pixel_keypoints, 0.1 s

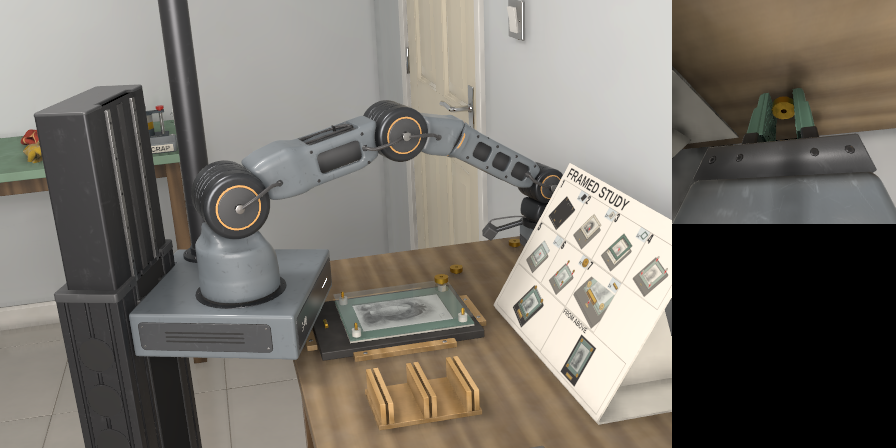R 410 97 1735, 8 94 33, -15 -32 94, 24. Base. Camera 711, -8 -94 -33

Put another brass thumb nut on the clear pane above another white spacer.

R700465493702553500698548487 B500500500
